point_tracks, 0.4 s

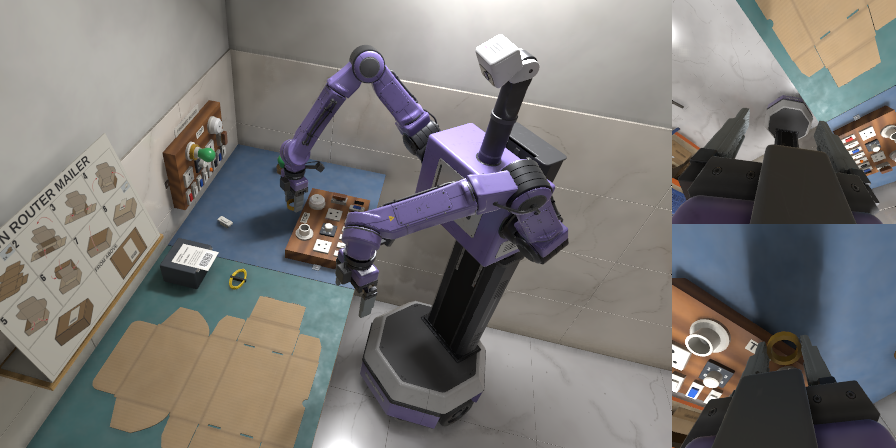R -142 -71 1620, -8 72 69, -56 -61 56, 46. L 40 165 1116, -7 72 69, -50 -63 60, 94. Base. Camera 1162, 7 -72 -69
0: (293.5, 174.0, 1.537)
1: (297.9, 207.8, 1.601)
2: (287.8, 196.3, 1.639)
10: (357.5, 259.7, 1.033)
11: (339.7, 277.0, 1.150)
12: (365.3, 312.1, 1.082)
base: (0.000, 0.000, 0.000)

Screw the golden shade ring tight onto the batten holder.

0: (302.4, 186.6, 1.463)
1: (308.5, 219.8, 1.533)
2: (294.6, 210.8, 1.559)
10: (357.6, 259.6, 1.033)
11: (339.7, 277.0, 1.150)
12: (365.2, 312.1, 1.082)
